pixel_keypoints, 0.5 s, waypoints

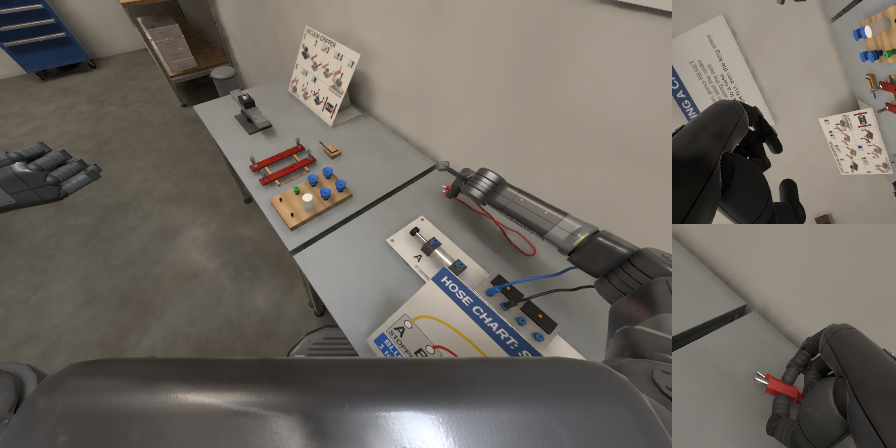R 386 -112 755, -7 34 94, 57 -76 31, 3, tips 18 34 106, 18 58 107, 6 46 62, -10 43 55, -22 42 50. L -450 -105 396, 1 -65 76, -100 3 4, 16, tips 17 -26 106, 17 -69 108, 6 -44 74, -10 -40 66, -21 -39 60. Base. Head 0 56. Camera 641, 0 -55 -83

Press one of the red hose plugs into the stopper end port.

R642392383623428407624422401t500508495i501491496m500499501r500500500l501499501 L169470498238411498254410499t500500500i500500500m500500500r500500500l499500500 B500500500 E500499
